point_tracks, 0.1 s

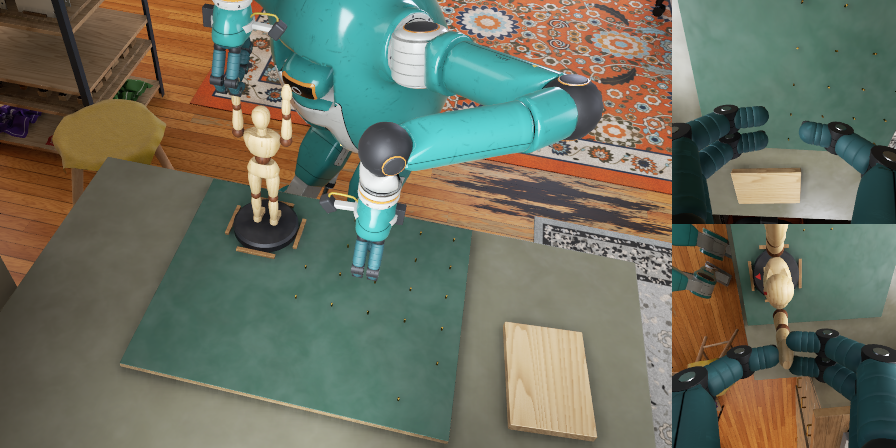R -163 -224 1038, -8 70 71, -21 68 -70, 5, tips 0 -12 129, 12 10 130, -12 11 130. L 53 57 1014, -5 66 75, 21 -72 66, 24, tips 0 21 129, 12 -20 131, -12 -20 131. Base. Camera 990, 5 -66 -75
0: (232.1, 17.2, 0.953)
1: (237.3, 81.6, 1.047)
2: (232.4, 89.7, 1.029)
3: (0.000, -0.012, 0.129)
4: (0.012, 0.010, 0.130)
5: (-0.012, 0.011, 0.130)
10: (375.6, 207.3, 0.925)
11: (370.4, 248.2, 1.029)
12: (365.7, 269.2, 1.000)
13: (0.000, 0.021, 0.129)
14: (0.012, -0.020, 0.131)
15: (-0.012, -0.020, 0.131)
base: (0.000, 0.000, 0.000)

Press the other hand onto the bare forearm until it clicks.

0: (231.4, 16.4, 0.952)
1: (236.9, 80.6, 1.047)
2: (231.7, 89.3, 1.028)
3: (0.000, -0.013, 0.129)
4: (0.012, 0.011, 0.130)
5: (-0.012, 0.012, 0.130)
10: (375.6, 207.4, 0.925)
11: (370.3, 248.4, 1.029)
12: (365.6, 269.1, 1.000)
